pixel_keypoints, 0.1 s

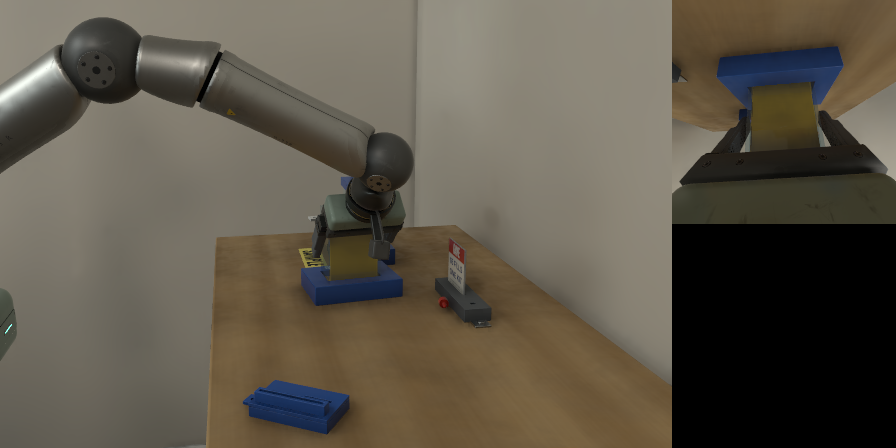R 22 35 1077, -18 52 84, -96 8 -26, 98. Camera 371, -1 -97 -24

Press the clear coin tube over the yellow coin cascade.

R530470499
